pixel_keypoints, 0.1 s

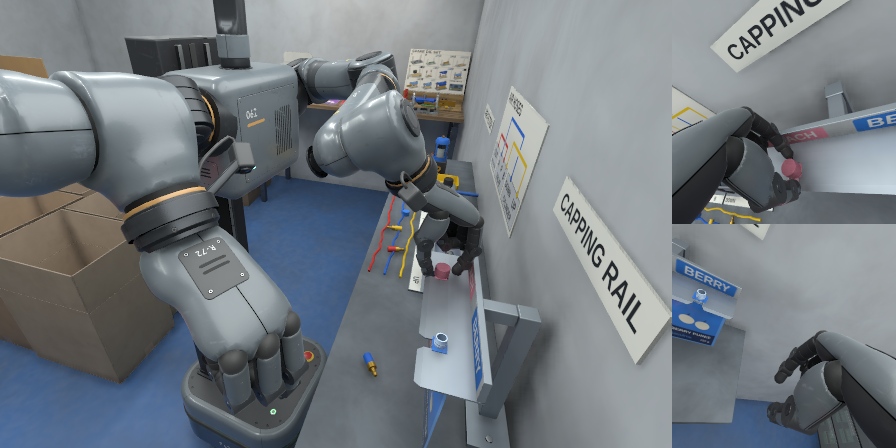R -67 131 298, -4 86 51, 74 37 -56, 13, tips 17 26 123, 25 67 125, 6 44 75, -13 40 67. L 154 58 499, -2 86 52, -97 10 -21, 14, tips 16 -25 123, 25 -68 125, 6 -44 75, -13 -40 67. Base. Camera 1358, 3 -86 -51

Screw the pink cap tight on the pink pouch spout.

R410558501409704504436744496t500500500i500501500m500500500r500500500 L623447502596560503614558500t500496500i499504500m500500500r500500500 B500500500
